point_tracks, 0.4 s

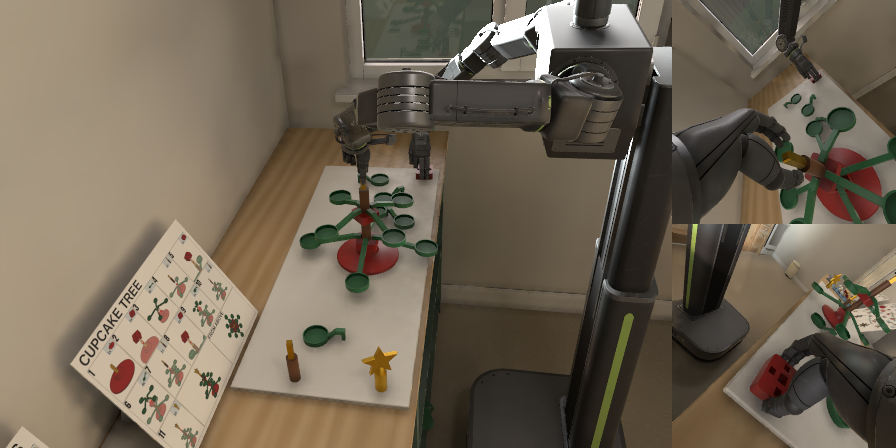R 273 -164 1881, 8 82 57, -13 58 -81, 49, tips 12 7 105, 20 69 105, 5 68 105, -8 34 56, -18 33 50. L 64 -118 1447, 7 83 56, -1 56 -83, 40, tips 13 -13 105, 20 -66 105, 5 -65 106, -8 -34 52, -18 -34 48. Base. Camera 991, -8 -82 -57
0: (423.5, 134.6, 1.813)
1: (423.7, 164.1, 1.909)
2: (423.3, 175.4, 1.854)
3: (0.012, 0.007, 0.105)
4: (0.020, 0.069, 0.105)
5: (0.005, 0.068, 0.105)
6: (-0.008, 0.034, 0.056)
7: (-0.018, 0.033, 0.050)
10: (359.4, 126.8, 1.381)
11: (362.3, 179.5, 1.422)
12: (361.7, 167.1, 1.472)
13: (0.013, -0.013, 0.105)
14: (0.020, -0.066, 0.105)
15: (0.005, -0.065, 0.106)
16: (-0.008, -0.034, 0.052)
17: (-0.018, -0.034, 0.048)
base: (0.000, 0.000, 0.000)

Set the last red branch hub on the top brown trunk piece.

0: (423.4, 134.8, 1.813)
1: (423.6, 165.6, 1.902)
2: (423.3, 174.1, 1.861)
3: (0.013, 0.026, 0.103)
4: (0.019, 0.060, 0.104)
5: (0.005, 0.062, 0.103)
6: (-0.008, 0.034, 0.052)
7: (-0.017, 0.033, 0.046)
10: (358.9, 119.6, 1.371)
11: (362.0, 172.9, 1.413)
12: (361.4, 160.6, 1.463)
14: (0.019, -0.066, 0.106)
16: (-0.008, -0.034, 0.054)
17: (-0.017, -0.033, 0.050)
